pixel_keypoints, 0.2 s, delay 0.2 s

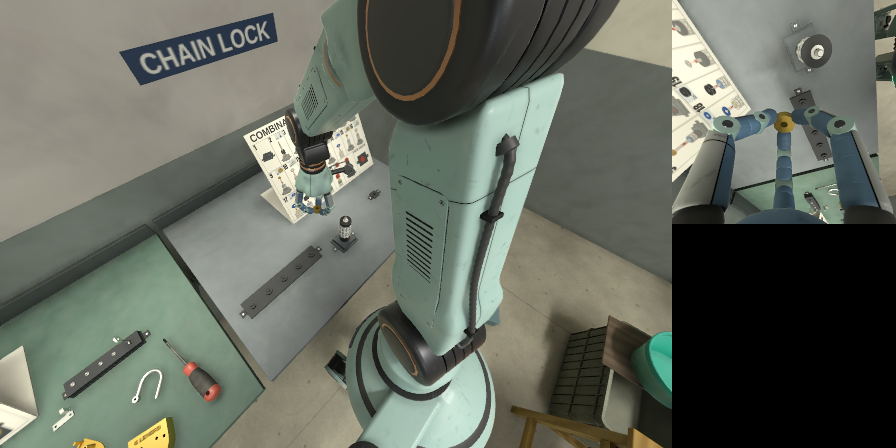R -53 -46 652, 0 58 82, -14 81 -57, 20, tips 0 -17 146, 16 9 146, -15 9 145. Base. Camera 672, 0 -58 -82

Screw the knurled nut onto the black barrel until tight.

R507425475506469472506479484t500512494i488490493m513493493 B500500500
